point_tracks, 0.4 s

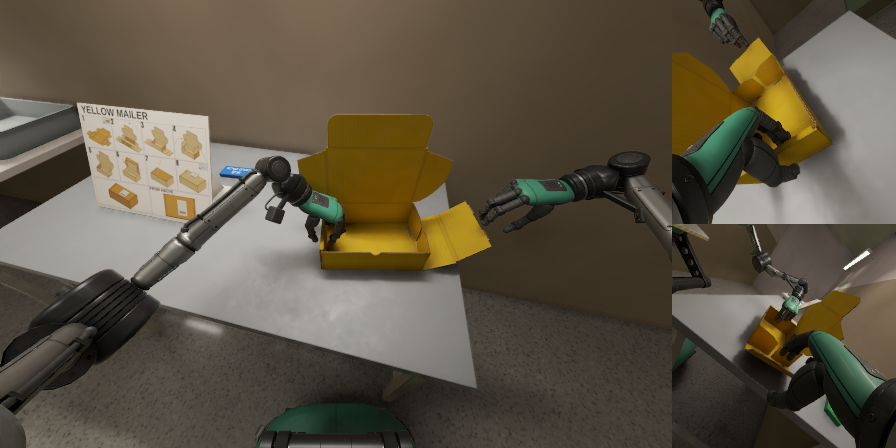R 377 -1 523, -42 61 67, -91 -31 -28, 59, tips 15 10 124, 24 84 125, 6 84 125, -10 40 66, -22 39 60. L -20 36 572, 0 68 74, -100 0 1, 26, tips 15 -14 124, 24 -54 126, 6 -56 126, -10 -40 66, -22 -39 59. Base. Head 0 38. Camera 1270, 0 -68 -73
0: (551.8, 185.6, 0.442)
1: (508.3, 227.8, 0.534)
2: (484.4, 217.2, 0.511)
3: (0.015, 0.010, 0.124)
4: (0.024, 0.084, 0.125)
5: (0.006, 0.084, 0.125)
6: (-0.010, 0.040, 0.066)
7: (-0.022, 0.039, 0.060)
10: (325.7, 202.2, 0.484)
11: (318.3, 237.2, 0.573)
12: (336.3, 237.3, 0.572)
13: (0.015, -0.014, 0.124)
14: (0.024, -0.054, 0.126)
15: (0.006, -0.056, 0.126)
16: (-0.010, -0.040, 0.066)
17: (-0.022, -0.039, 0.059)
base: (0.000, 0.000, 0.000)
head: (0.001, 0.664)

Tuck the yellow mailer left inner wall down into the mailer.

0: (536.4, 184.2, 0.453)
1: (496.5, 225.8, 0.545)
2: (472.9, 215.9, 0.522)
6: (-0.010, 0.040, 0.067)
10: (302.7, 201.9, 0.487)
11: (302.7, 236.9, 0.575)
12: (313.1, 237.0, 0.575)
13: (0.015, -0.031, 0.122)
14: (0.022, -0.045, 0.123)
15: (0.006, -0.049, 0.122)
16: (-0.010, -0.040, 0.063)
17: (-0.022, -0.039, 0.057)
